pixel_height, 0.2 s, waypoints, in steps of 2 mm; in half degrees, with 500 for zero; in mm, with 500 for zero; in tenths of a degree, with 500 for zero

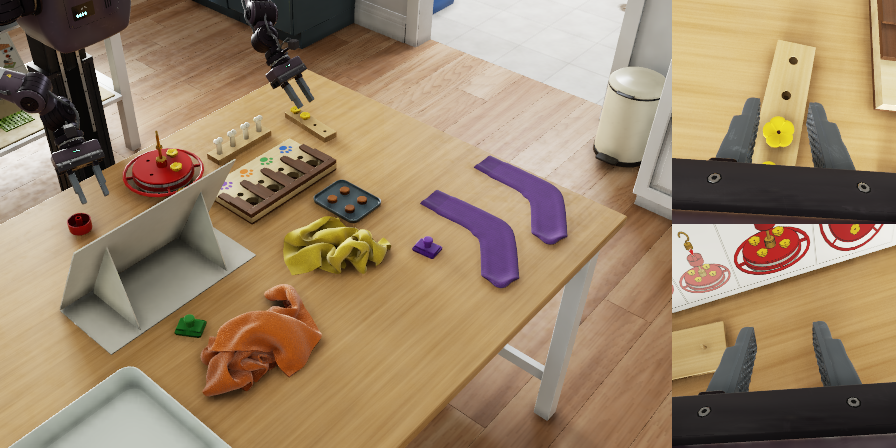R -575 1176 1514, 40 71 -58, -83 0 -56, 44. L -96 1232 2025, 54 70 -47, -65 -1 -76, 36. Base. Camera 2112, 0 64 77, 100 0 0

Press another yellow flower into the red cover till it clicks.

R093194468500500500500 L303100440 B500500500
